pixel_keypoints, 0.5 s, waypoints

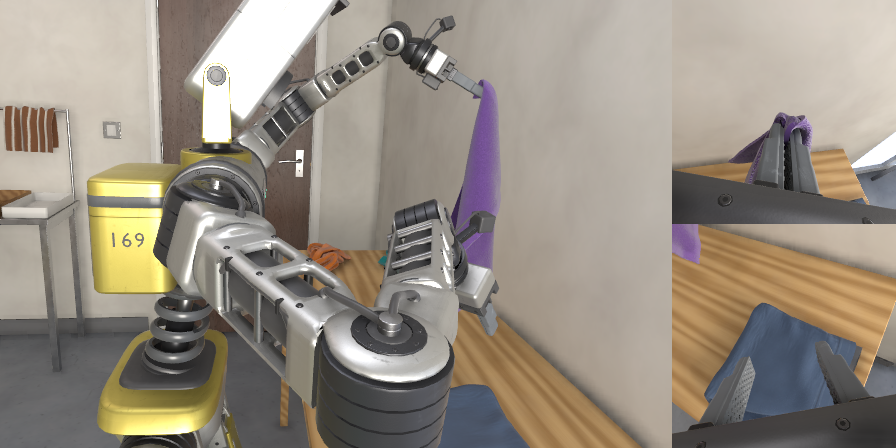R 192 136 736, 43 62 66, 73 20 -66, 60. L 299 -277 1058, 84 54 -2, -17 23 -96, 3. Base. Camera 1363, 5 -97 -24

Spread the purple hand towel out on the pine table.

R607569498 L593256499642301502640301496 B500500500
